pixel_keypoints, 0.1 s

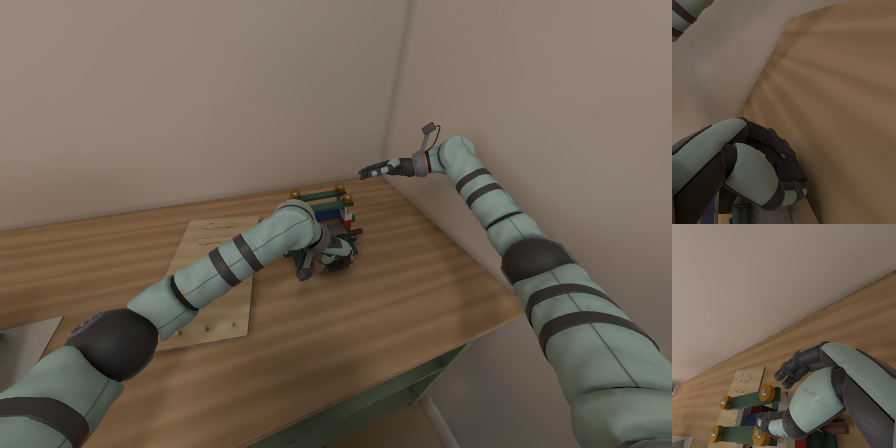R 81 -126 576, -90 36 -26, -33 -17 93, 38, tips 13 14 104, 20 64 106, 6 65 105. L -2 104 563, -11 64 76, -93 20 -30, 26, tips 13 -21 104, 21 -59 105, 5 -59 105. Base. Camera 475, 4 -77 -63

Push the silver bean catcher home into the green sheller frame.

R569404499537424493525425505t500500500i500499500m500499500 L501512522490557523502552515t503472489i498515496m499515494 B500500500
